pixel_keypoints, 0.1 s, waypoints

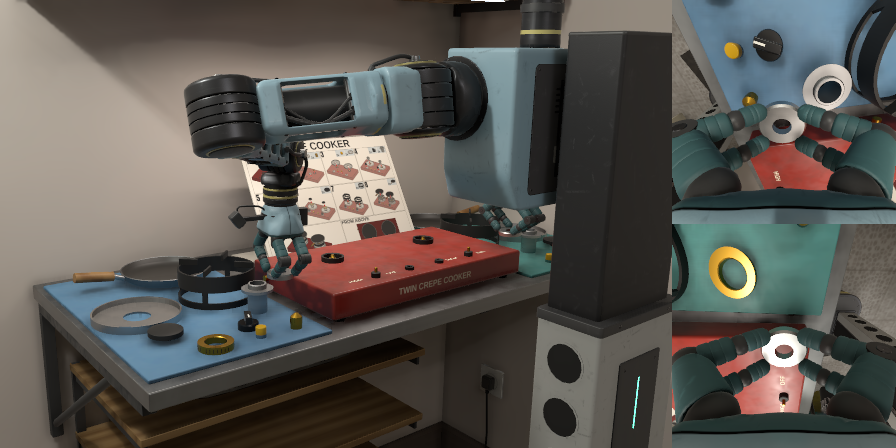R 379 25 1557, -1 97 23, 62 19 -76, 22, tips 19 -19 108, 19 19 108, -19 22 109, -19 -22 109. L -97 94 1251, -2 97 23, -46 -21 86, 25, tips 19 19 108, 19 -22 109, -19 -23 109, -19 19 108. Base. Camera 464, 1 -97 -23

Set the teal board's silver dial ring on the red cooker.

R649426464640509462650512468t500507496i500491495m500490494r500508496 L507454535502549529510554540t500494496i500510495m500510494r500491495 B500500500
